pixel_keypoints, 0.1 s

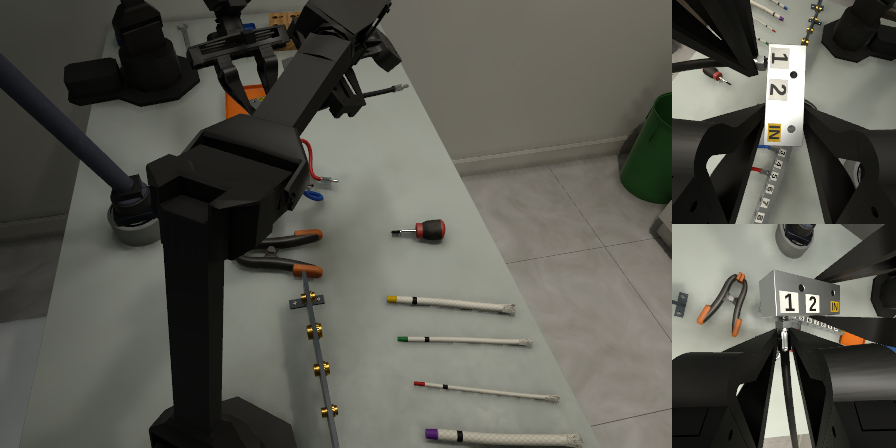R -59 -165 707, -47 47 74, -44 -86 26, 10. L -114 -177 729, 33 94 14, -88 35 -33, 30. Camera 672, 0 -65 -76

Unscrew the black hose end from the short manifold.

R509272495462342506456318494 L396206500410329501438318499
